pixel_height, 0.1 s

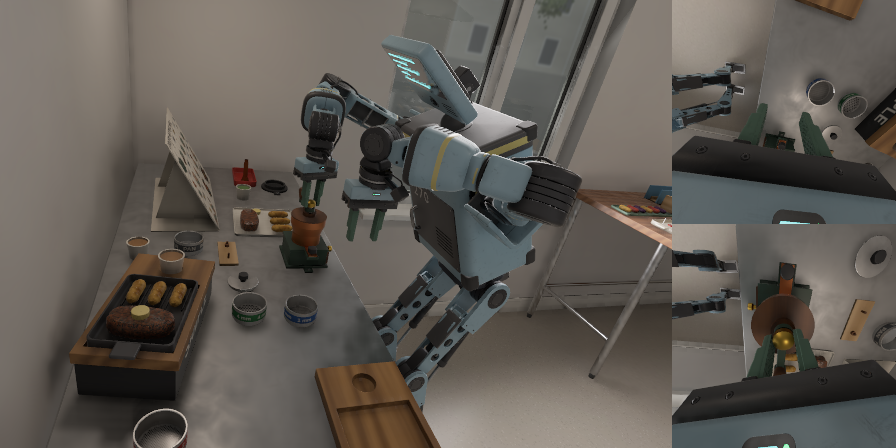R 5 459 1094, -2 100 0, -81 -2 -58, 27. L 126 414 845, -1 100 0, -95 -1 -31, 46. Base. Camera 637, 7 43 90, 99 -16 0

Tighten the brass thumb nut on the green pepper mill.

R310200179500517500473 L361234223 B500500500
